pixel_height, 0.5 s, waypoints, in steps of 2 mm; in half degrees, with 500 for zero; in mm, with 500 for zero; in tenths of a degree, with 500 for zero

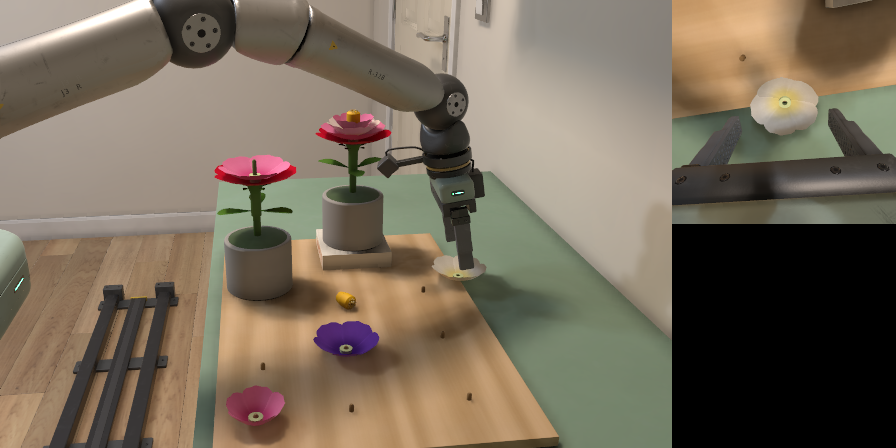R 184 428 978, 18 98 0, -4 0 100, 94. Base. Camera 1275, 0 37 93, 100 0 0

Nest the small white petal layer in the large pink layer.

R457261410 B500500500
